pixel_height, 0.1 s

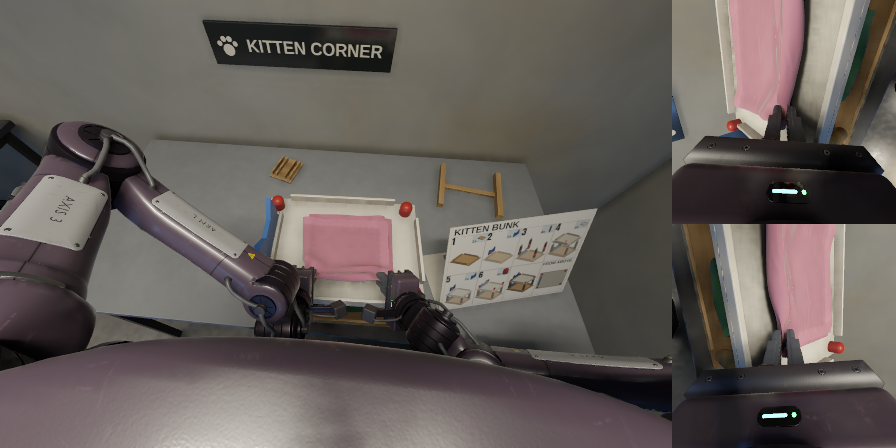R 107 613 223, -24 68 69, 4 -71 71, 7. L -59 613 232, 15 70 70, -4 71 -70, 8. Base. Camera 880, 0 85 52, 100 0 0

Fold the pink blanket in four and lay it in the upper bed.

R381279268501500499530 L310275268500500500501 B500500500
